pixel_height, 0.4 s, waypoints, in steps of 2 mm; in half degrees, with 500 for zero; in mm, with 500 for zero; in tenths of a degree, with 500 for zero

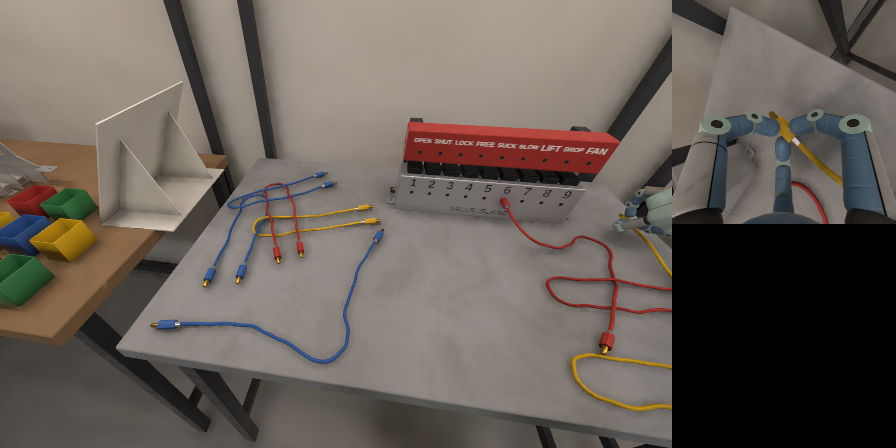R 695 424 497, 11 77 63, -13 64 -76, 14, tips 0 -14 131, 14 7 131, -14 7 132. Base. Camera 1318, 0 66 75, 100 0 0

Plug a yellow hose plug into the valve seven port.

R626220447500500500486t500500500i491498494m510499495 B500500500
